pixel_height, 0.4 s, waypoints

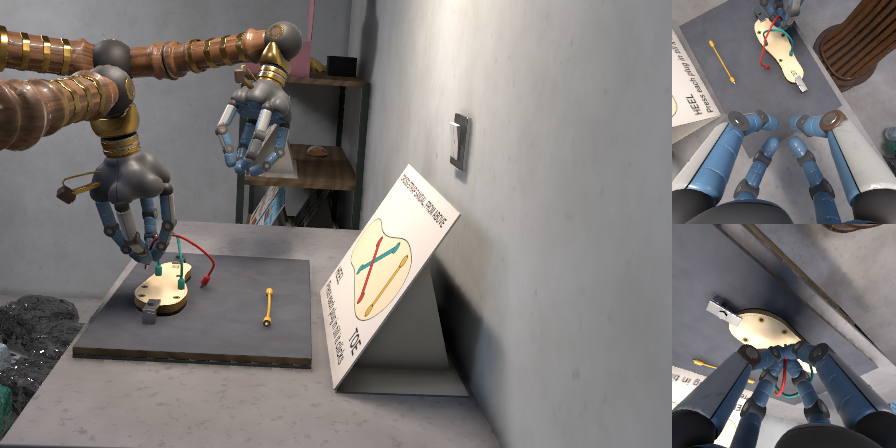R -302 365 1235, 19 97 17, 4 -18 98, 5, tips 0 -10 179, 13 0 179, 0 15 179, -12 0 180. L -172 244 1501, -21 88 -42, -92 -33 -23, 30, tips 0 25 179, 24 0 179, 0 -25 179, -24 1 179. Camera 468, 2 23 97, 100 -7 0

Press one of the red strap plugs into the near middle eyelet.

R146258088500500500495t500509495i486500492m499486492r515500492 L240167211500500500501t500500500i500500500m500500500r500500500
